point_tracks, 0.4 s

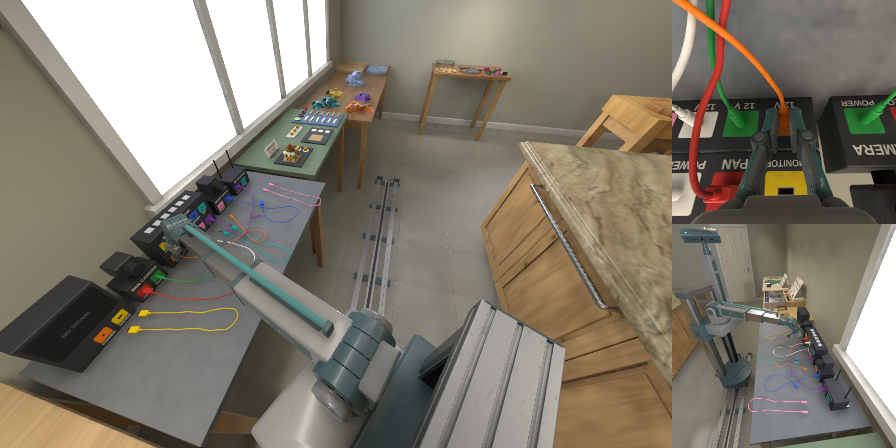R -644 126 918, -47 51 72, -24 71 -67, 12. Base. Camera 805, 0 -69 -73
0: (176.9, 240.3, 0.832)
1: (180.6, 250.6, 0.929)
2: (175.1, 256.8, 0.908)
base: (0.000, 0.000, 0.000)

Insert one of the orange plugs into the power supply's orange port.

0: (174.4, 239.7, 0.835)
1: (177.0, 251.2, 0.927)
2: (173.6, 255.0, 0.914)
